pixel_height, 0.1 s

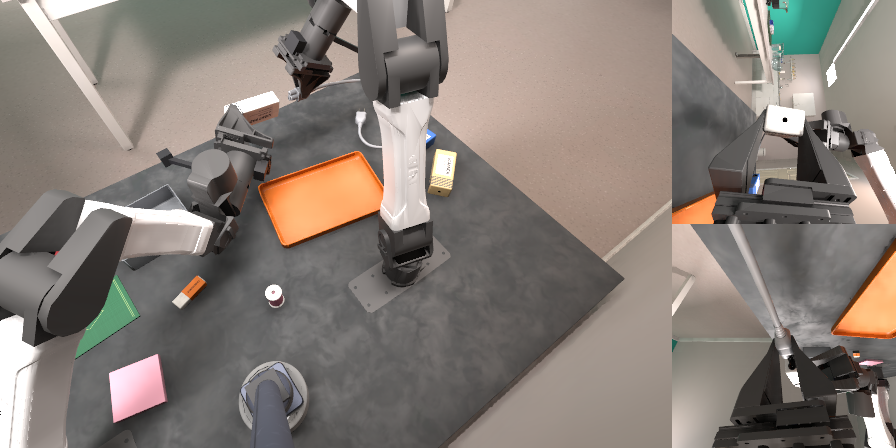R -68 508 638, -53 84 -13, 53 20 -82, 19. L -201 498 543, 17 -5 98, 22 -97 -8, 45. Camera 630, 0 85 52, 100 0 0

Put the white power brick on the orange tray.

R297091123498498500490 L231117132500500500490
